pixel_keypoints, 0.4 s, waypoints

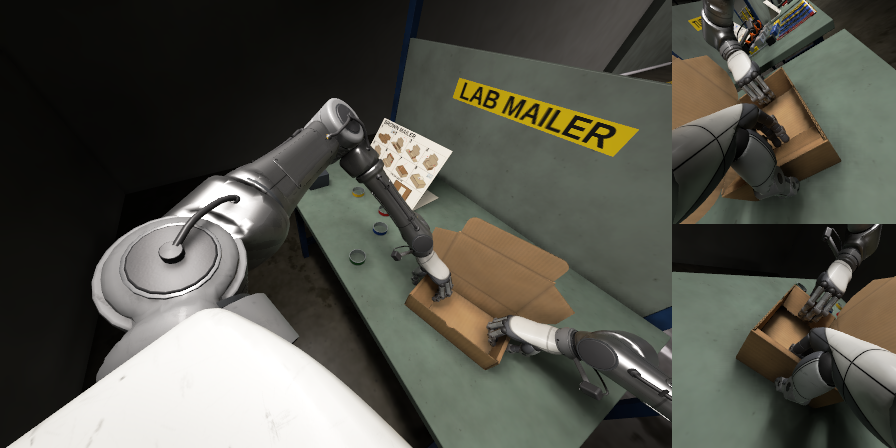R 465 342 627, 0 70 72, -69 -52 50, 4, tips 18 49 131, 24 68 134, 6 69 134, -11 69 131. L 290 211 726, 0 70 72, -76 -47 46, 56, tips 13 -15 134, 25 -86 135, 7 -88 136, -11 -87 131. Base. Camera 1566, 0 -70 -72

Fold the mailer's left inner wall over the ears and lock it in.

R690658500670687497658673503t500499500i500501500m500501500r500501500 L600564506579584504597604507t501494500i500500500m500501499r500508500 B500500500
